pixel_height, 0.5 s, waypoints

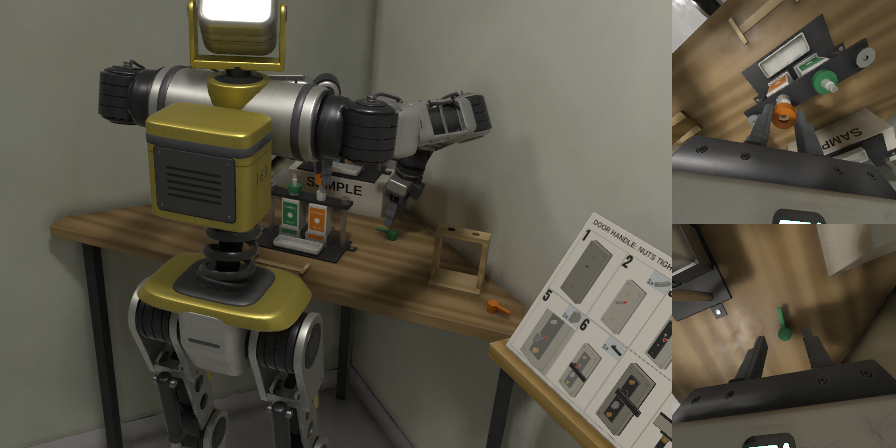R 178 789 1604, -18 98 10, 47 0 89, 49. L -1 675 1567, -1 100 0, -42 0 91, 31. Base. Camera 848, 2 45 89, 100 -5 0

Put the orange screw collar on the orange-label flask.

R393216059 L321187147500500500490 B500500500
